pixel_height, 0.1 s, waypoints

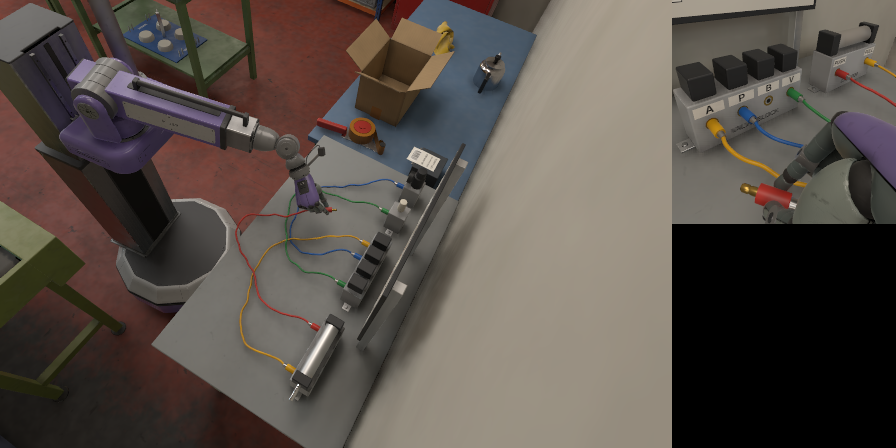R 68 1024 669, 55 83 3, 3 2 -100, 0, tips 16 39 120, 16 64 122, 7 32 71, -8 28 64, -17 31 57. Base. Camera 1126, 8 86 51, 100 -10 0

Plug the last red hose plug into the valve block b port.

R325216102498513500500t502516492i502482495m500500500r500500499l501500501 B500500500
